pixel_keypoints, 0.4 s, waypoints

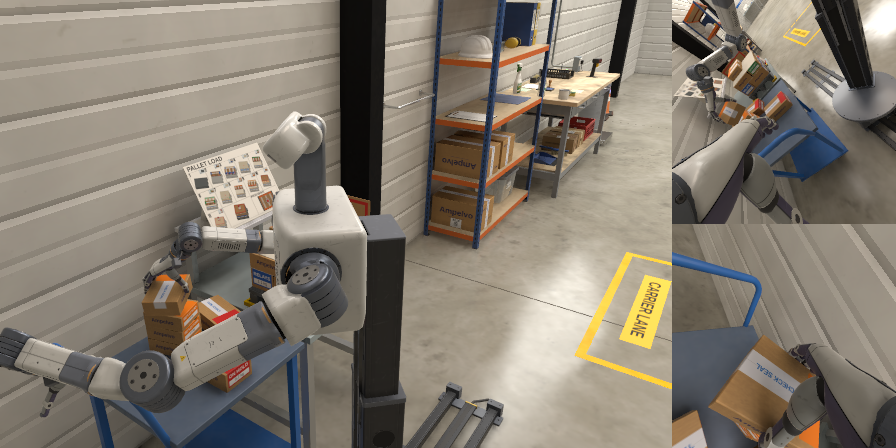R -544 215 1771, 3 85 52, -100 1 4, 96, tips 14 -16 121, 22 110 121, 4 109 124, -13 109 121, -28 102 103. L -592 393 1259, -10 88 46, -59 32 -74, 96, tips 15 28 114, 21 -121 114, 4 -122 115, -13 -122 112, -28 -118 91. Base. Camera 1202, -1 -91 -41

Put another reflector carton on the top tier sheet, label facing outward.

R357524542379566548344573533t496512503i499487504m501489501r500492502l499501499 L236693500218776500265734500t500499500i500500500m500500500r500500500l500500500 B500500500
